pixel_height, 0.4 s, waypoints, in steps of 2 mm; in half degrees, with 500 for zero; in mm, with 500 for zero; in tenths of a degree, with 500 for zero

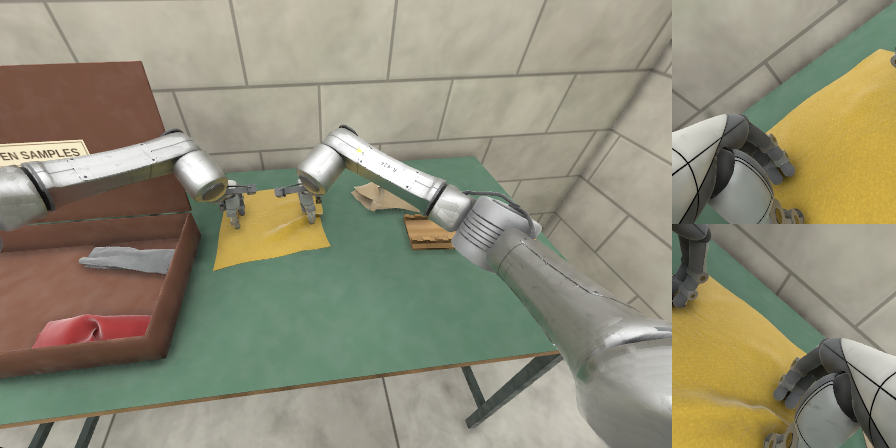R -73 536 607, 0 100 0, -24 0 97, 35, tips 14 25 134, 25 76 135, 7 76 135, -11 44 71. L -263 536 589, 0 100 0, 18 0 -98, 35, tips 14 -25 134, 26 -76 136, 7 -76 135, -11 -44 71. Base. Camera 1373, 0 69 72, 100 0 0

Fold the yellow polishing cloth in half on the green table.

R308208425500500500501t500500500i500501500m500500500r500500500 L236214423501499500501t500500500i500499499m500500500r500500500 B500500500
